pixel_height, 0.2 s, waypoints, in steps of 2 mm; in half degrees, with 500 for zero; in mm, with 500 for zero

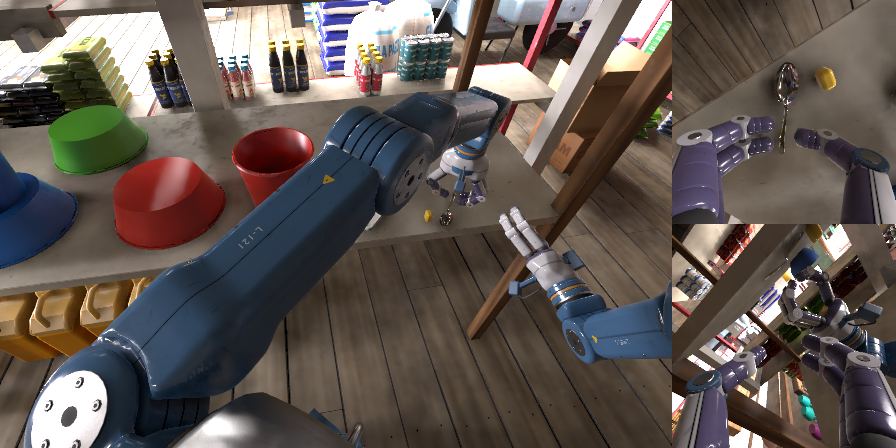R 356 484 440, -20 -6 98, -75 -64 -19, 39, tips 0 -29 145, 12 27 146, -12 27 146. L 265 530 551, 6 99 11, -91 1 41, 19, tips 0 19 129, 12 -17 131, -12 -18 131. Camera 1289, -1 74 67, 100 1 0

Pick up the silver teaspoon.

R517219402500500500501t500500500i500500500m500500500 L451201375495500495498t500499500i500502500m500501500
